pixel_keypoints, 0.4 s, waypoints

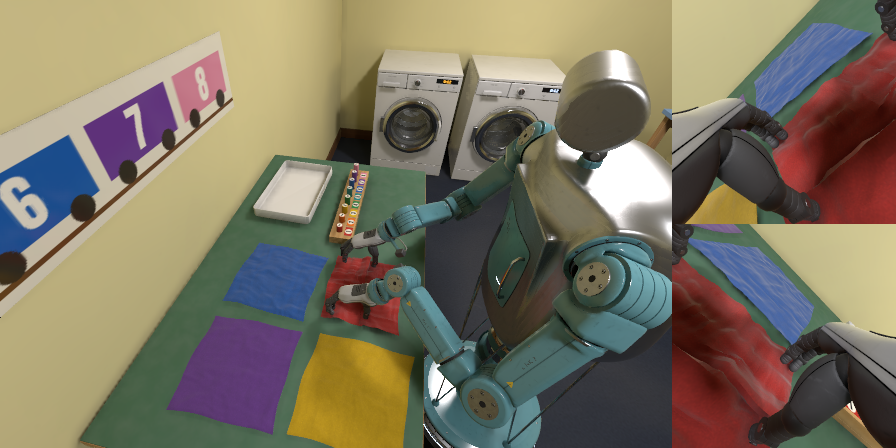R 74 120 1075, -11 74 67, -97 -22 8, 78, tips 15 -1 124, 21 92 126, 4 92 125. L 35 244 933, -11 73 67, 97 21 -7, 79, tips 15 2 125, 21 -92 126, 4 -91 125. Base. Camera 818, 1 -75 -66

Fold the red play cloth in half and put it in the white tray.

R528514501535559502508550501t500503500i500498500m500499500 L517590502527635502495624502t500495501i500502500m500502500 B500499500
